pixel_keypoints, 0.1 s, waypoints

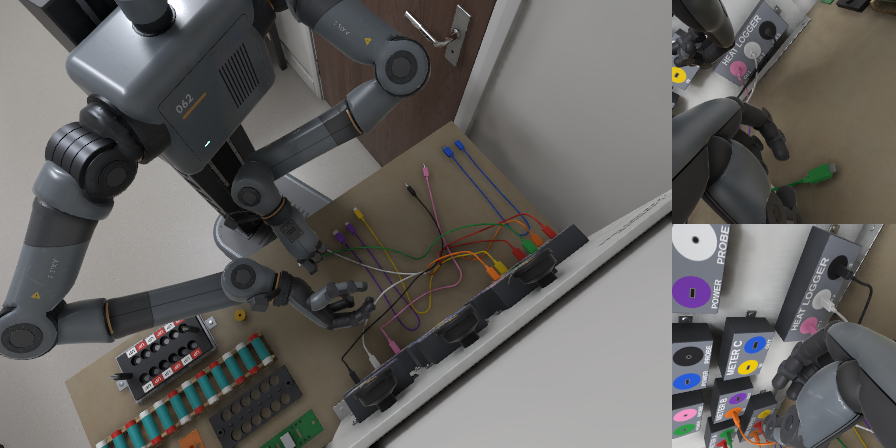R 50 133 728, 94 -33 -10, 34 84 42, 25, tips 17 26 124, 25 67 124, 6 67 124, -13 40 67. L -59 66 909, 28 27 92, -58 -72 39, 13, tips 17 -26 107, 26 -67 109, 6 -44 74, -13 -40 67. Base. Camera 911, -8 -33 -94

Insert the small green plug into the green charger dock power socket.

R465637501523595502530619499t500500500i500500500m500501500r500500500 L448534524464541522473561519t500500500i500500500m500500499r500500500 B500500500
